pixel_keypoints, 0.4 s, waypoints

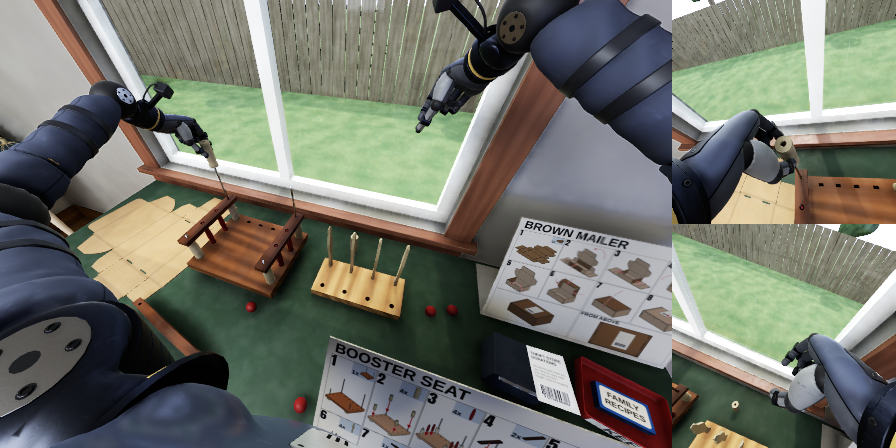R 180 -219 479, -35 54 76, 31 -70 64, 25, tips 15 19 124, 15 74 125, 6 43 74, -10 40 66, -22 39 60. L -390 -222 688, 38 63 68, 3 73 -68, 11, tips 15 -28 124, 16 -64 125, 6 -45 63, -10 -42 56, -22 -42 51. Base. Head 24 46. Camera 681, 0 -70 -71

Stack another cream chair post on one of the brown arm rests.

R629250500583351495585336504t500500500i500500500m500501499r500500500l500501500 L338337508370396512373391501t503480494i502517494m500500500r500499500l500500500 B500500500
